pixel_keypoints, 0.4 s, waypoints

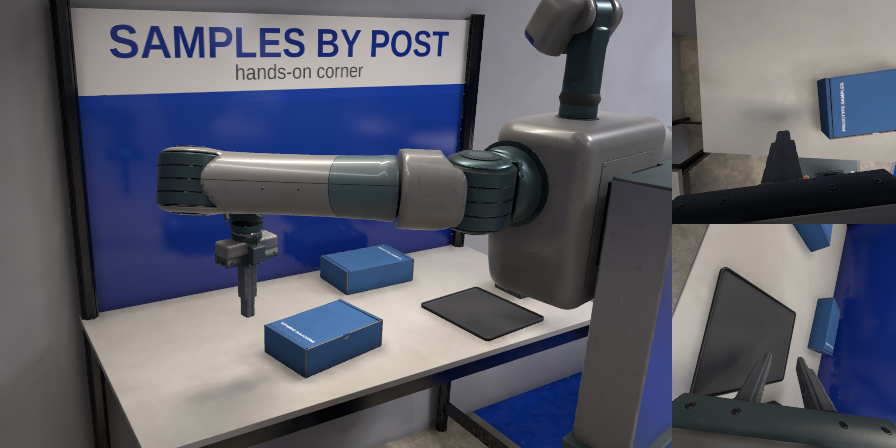R 469 148 1786, -64 43 64, -38 -90 22, 44. L -191 187 1396, -3 95 30, 74 -18 65, 0. Base. Camera 1589, 3 -95 -30

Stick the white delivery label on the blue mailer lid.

R753569545713589547710560539 L411550500416624502407630499 B500500500
